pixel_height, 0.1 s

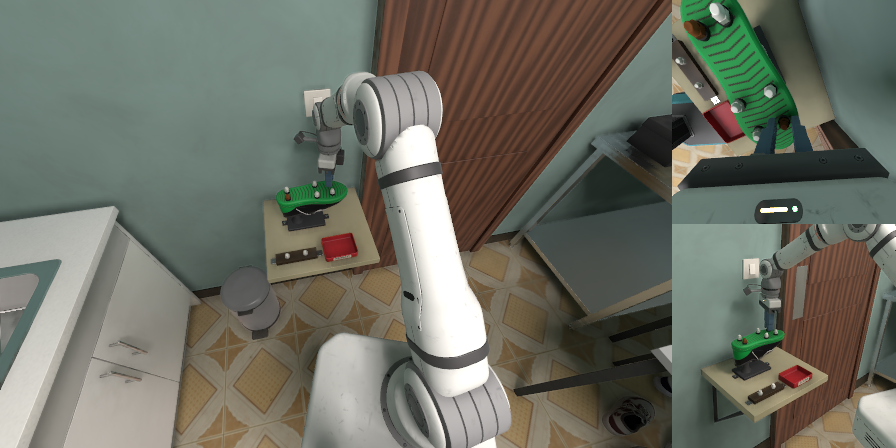R -21 591 637, 0 100 0, 14 0 99, 21. Camera 749, 0 79 61, 100 0 0

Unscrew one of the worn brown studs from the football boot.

R329179157499557499500
